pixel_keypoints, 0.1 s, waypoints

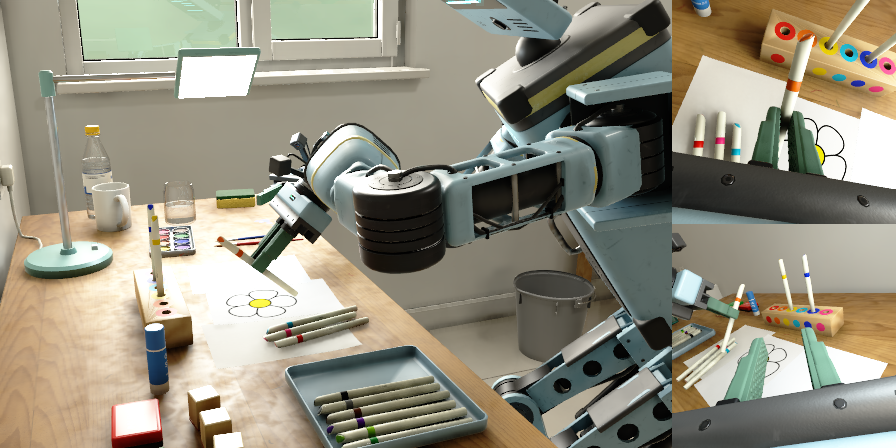R -118 -44 1291, -49 31 -81, -87 -12 48, 34. L -116 56 1055, -63 77 1, -38 -32 87, 10. Base. Camera 461, -1 -96 -29

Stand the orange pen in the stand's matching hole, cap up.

R469437500448465500424461500 L473469500404527483407534491 B500500500
